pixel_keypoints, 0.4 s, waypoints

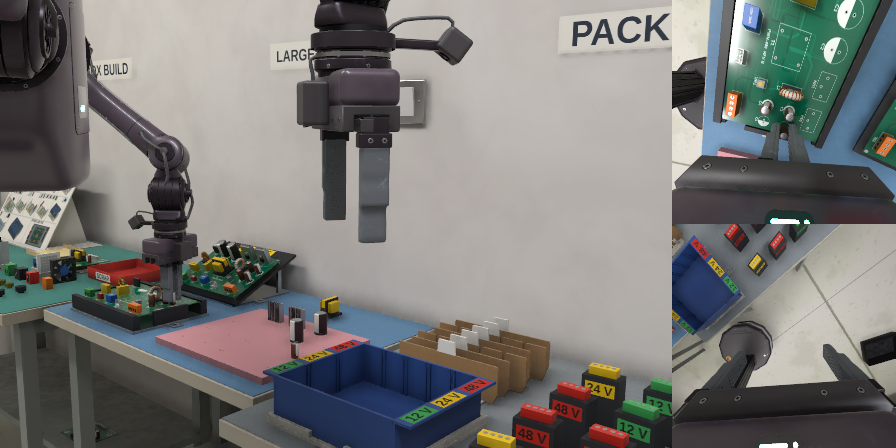R 13 -7 603, 0 99 16, 24 15 -96, 110. L -333 144 1430, 0 99 15, 53 -13 84, 12. Base. Camera 409, 0 -99 -16

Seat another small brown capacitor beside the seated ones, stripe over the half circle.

R516274500496472500537505500 L335520500341604499332608502 B500500500
